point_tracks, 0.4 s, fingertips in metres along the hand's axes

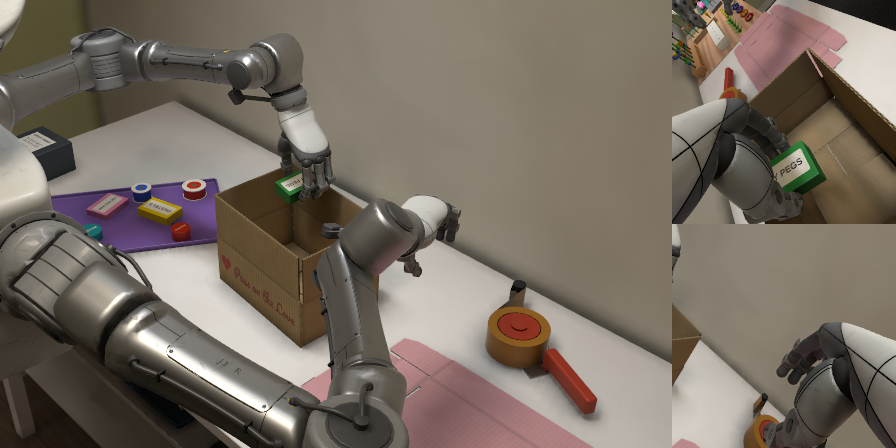R 134 39 1352, 20 56 80, 46 -78 43, 54, tips 13 16 134, 25 85 135, 6 86 135, -12 87 131. L -69 -73 1617, -10 68 73, -62 -61 49, 40, tips 14 -22 134, 25 -78 136, 7 -78 136, -11 -78 132. Base. Camera 1046, 1 -84 -55
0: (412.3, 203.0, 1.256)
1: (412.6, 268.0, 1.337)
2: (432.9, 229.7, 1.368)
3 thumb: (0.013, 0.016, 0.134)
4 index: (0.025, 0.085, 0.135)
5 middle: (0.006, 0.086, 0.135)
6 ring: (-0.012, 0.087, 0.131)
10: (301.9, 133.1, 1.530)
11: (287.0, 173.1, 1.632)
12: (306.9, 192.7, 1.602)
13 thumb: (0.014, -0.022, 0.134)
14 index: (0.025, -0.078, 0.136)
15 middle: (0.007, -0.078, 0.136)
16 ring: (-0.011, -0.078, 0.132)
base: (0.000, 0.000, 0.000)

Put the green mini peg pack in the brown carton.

0: (411.6, 202.5, 1.256)
1: (411.9, 267.5, 1.337)
2: (432.2, 229.1, 1.368)
3 thumb: (0.012, 0.016, 0.134)
4 index: (0.025, 0.084, 0.135)
5 middle: (0.006, 0.086, 0.136)
10: (308.4, 191.1, 1.589)
11: (297.0, 228.1, 1.688)
12: (311.2, 243.4, 1.665)
13 thumb: (0.015, -0.034, 0.132)
14 index: (0.025, -0.071, 0.134)
15 middle: (0.007, -0.074, 0.135)
16 ring: (-0.011, -0.077, 0.131)
